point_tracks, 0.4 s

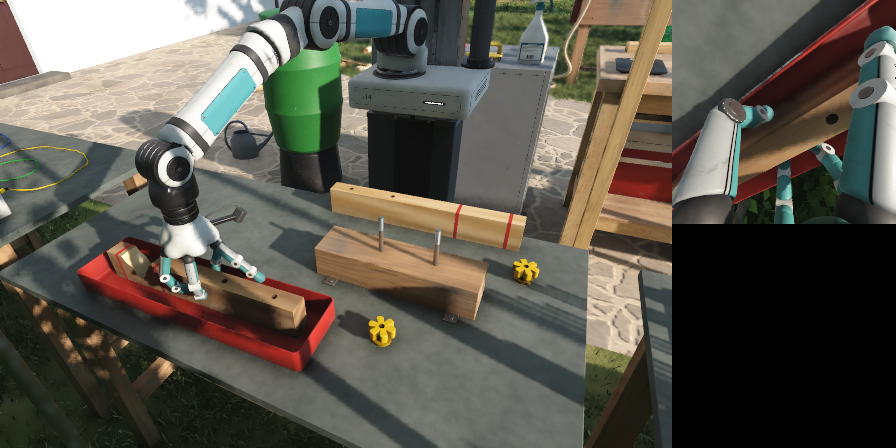R -259 110 807, 6 83 56, -43 53 -73, 53, tips 0 -34 147, 111 -36 131, 20 28 147, -20 28 147, -109 -36 133. Base. Camera 584, -6 -83 -56
0: (185.8, 229.2, 0.739)
1: (214.1, 268.1, 0.833)
2: (189.3, 291.7, 0.780)
3: (0.000, -0.034, 0.147)
4: (0.111, -0.036, 0.131)
5: (0.020, 0.028, 0.147)
6: (-0.020, 0.028, 0.147)
7: (-0.109, -0.036, 0.133)
base: (0.000, 0.000, 0.000)

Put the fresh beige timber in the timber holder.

0: (176.4, 199.4, 0.705)
1: (206.3, 242.3, 0.803)
2: (181.3, 267.8, 0.743)
3: (0.000, -0.038, 0.147)
4: (0.113, -0.037, 0.129)
5: (0.022, 0.031, 0.147)
6: (-0.022, 0.031, 0.147)
7: (-0.113, -0.037, 0.128)
